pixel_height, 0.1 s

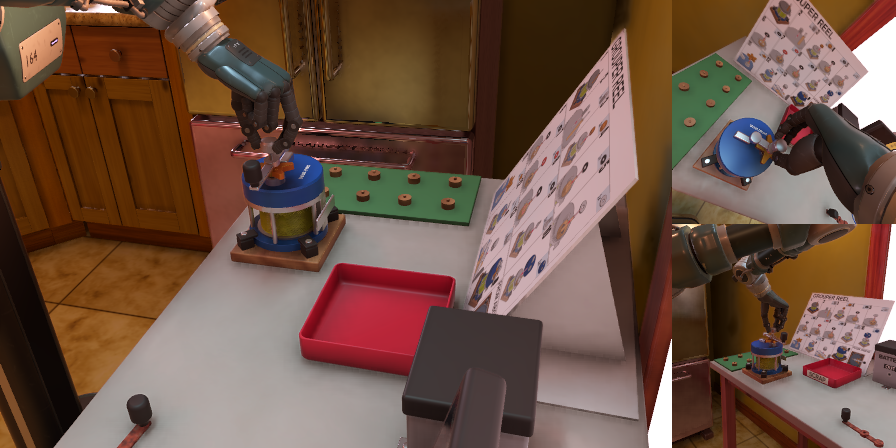R -111 374 833, 0 100 0, 96 0 -29, 17, tips 15 30 125, 25 61 126, 6 62 125, -10 43 56, -22 42 51. Base. Camera 554, -3 52 85, 100 6 0

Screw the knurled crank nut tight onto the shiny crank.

R268141177500500500485t502516495i498493497m500494498r500500500l500500500 B500500500
